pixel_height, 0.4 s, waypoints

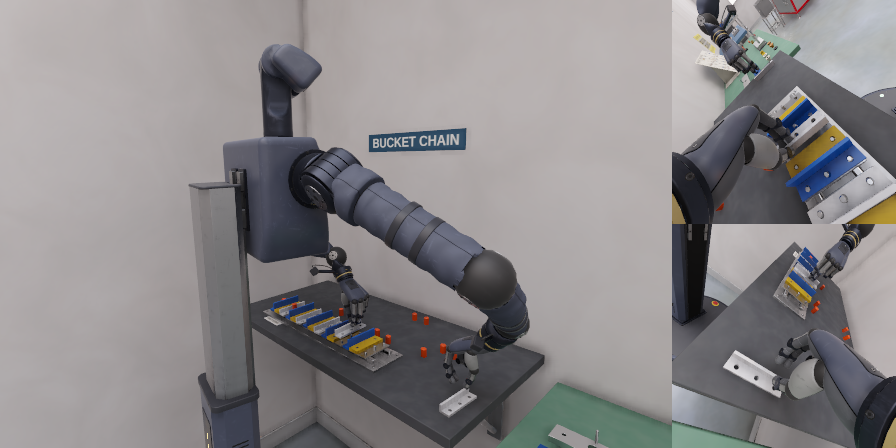R 298 564 888, -3 100 4, -62 -5 78, 18, tips 15 30 124, 24 63 125, 7 64 125, -10 40 66, -22 40 59. L 44 542 1201, 3 100 -2, -55 3 84, 0, tips 17 -38 125, 24 -55 125, 8 -52 125, -10 -43 56, -22 -41 51. Base. Camera 617, 0 18 98, 100 2 0

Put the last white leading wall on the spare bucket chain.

R459379053500500500501t500501500i500500500m500500500r500500499l500500500 L352321072500500500499t498476490i498509497m497514492r500500500l500500500 B500500500
